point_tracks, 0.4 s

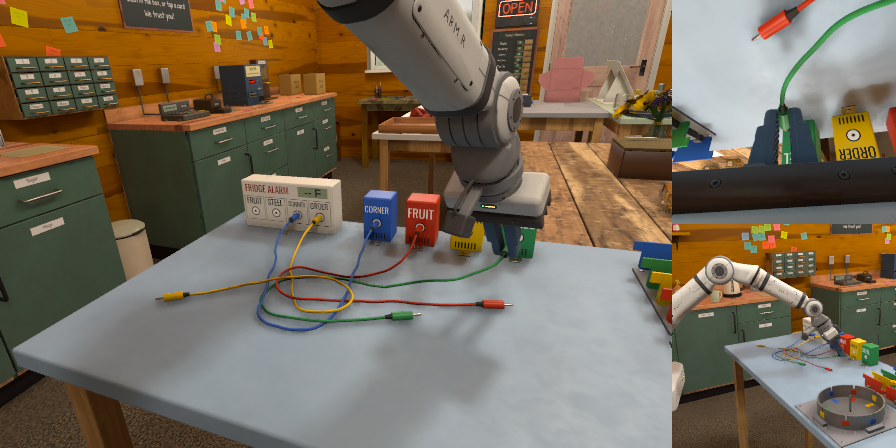R 233 30 554, 40 64 65, -79 -12 61, 10. Camera 312, -4 -93 -37
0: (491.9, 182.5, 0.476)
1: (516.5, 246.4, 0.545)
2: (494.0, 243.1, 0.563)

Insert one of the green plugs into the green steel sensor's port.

0: (518.5, 186.2, 0.509)
1: (525.3, 242.7, 0.591)
2: (510.4, 242.1, 0.599)
